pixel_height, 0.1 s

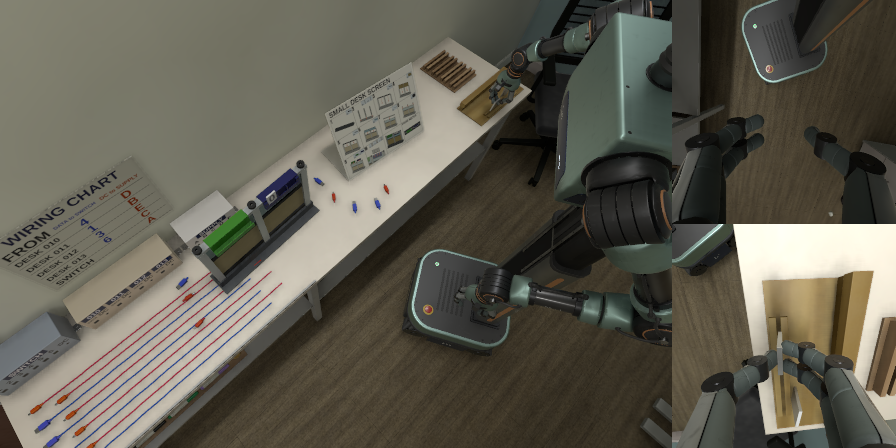R 668 1192 1154, -5 100 6, -69 -8 72, 0, tips 0 -13 144, 12 4 145, -12 4 146. L 409 1136 276, 7 100 2, 79 -4 -62, 44, tips 0 31 145, 12 -30 147, -12 -30 147. Base. Camera 1271, 0 90 44, 100 0 0

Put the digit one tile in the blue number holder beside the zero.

R493096107500500500500t500518491i500488493m500485492 L471305135500500500501t500500500i500500500m500500500 B500500500
